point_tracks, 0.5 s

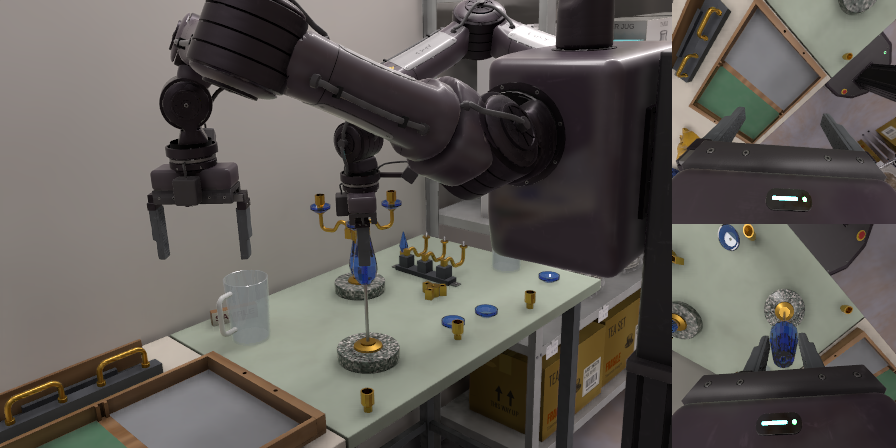R 50 54 1234, 6 95 31, 0 31 -95, 41. L -187 36 975, 6 95 30, 99 -1 -16, 110. Base. Camera 638, -6 -95 -30
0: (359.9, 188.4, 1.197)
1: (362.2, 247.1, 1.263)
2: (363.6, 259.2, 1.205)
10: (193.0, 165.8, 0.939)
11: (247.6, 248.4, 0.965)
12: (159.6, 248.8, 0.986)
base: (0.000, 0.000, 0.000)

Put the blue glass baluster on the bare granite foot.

0: (360.3, 193.7, 1.200)
1: (362.7, 252.9, 1.261)
2: (363.9, 263.3, 1.213)
10: (193.2, 165.7, 0.939)
11: (247.8, 248.3, 0.965)
12: (159.8, 248.6, 0.986)
